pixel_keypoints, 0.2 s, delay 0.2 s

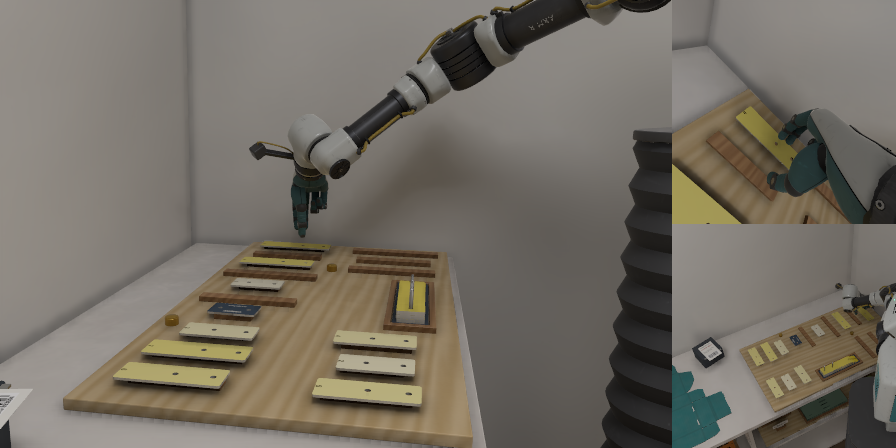R -73 6 1305, -2 98 22, -8 -22 97, 49, tips 15 14 124, 23 79 125, 6 79 125, -10 40 66, -21 40 60. Base. Camera 341, 2 -98 -20

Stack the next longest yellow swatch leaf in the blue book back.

R480422526477509529481500523t500500500i500501500m500501500r500500500l500500500 B500500500
